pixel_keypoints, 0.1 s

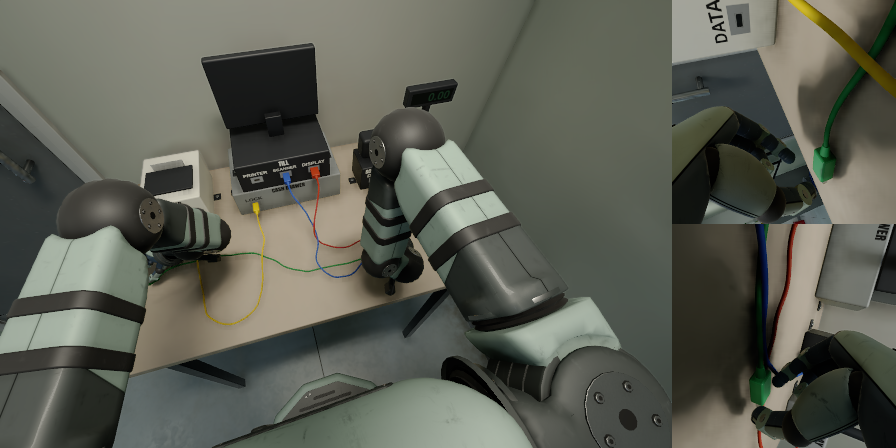R 154 28 755, 52 -1 85, -68 -61 41, 13, tips 13 21 104, 13 56 105, 5 37 62, -8 34 55. L -444 116 680, -53 79 31, 67 62 -41, 12, tips 13 -22 104, 13 -57 105, 6 -36 62, -8 -34 55. Base. Head -17 56. Camera 664, 0 -55 -83

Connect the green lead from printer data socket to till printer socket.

R540521500564524498553510502t500498500i500501500m500500501r500500501 L333517512318584509311566513t500503500i500498501m499500500r500500501 B500500500
